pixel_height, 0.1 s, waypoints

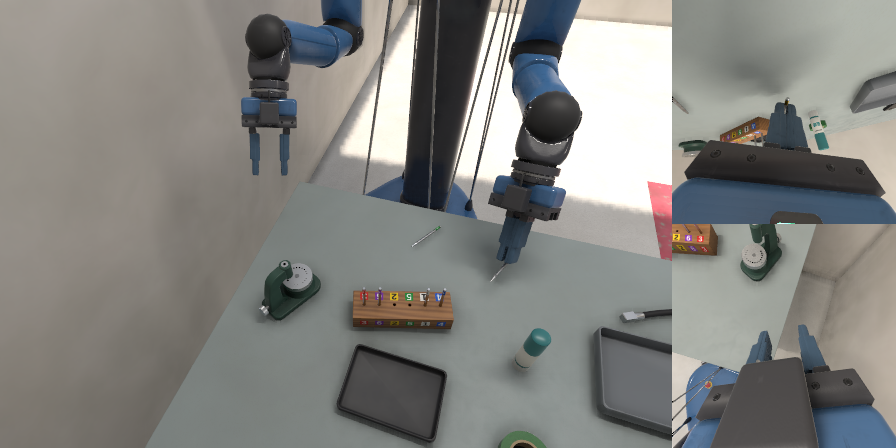R -151 494 556, -7 79 -61, -98 -17 -11, 40. L 253 557 389, -23 80 -56, 67 -29 -68, 3. Camera 610, -4 76 64, 100 6 0

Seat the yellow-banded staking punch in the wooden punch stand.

R269167116 L476249083470562450497
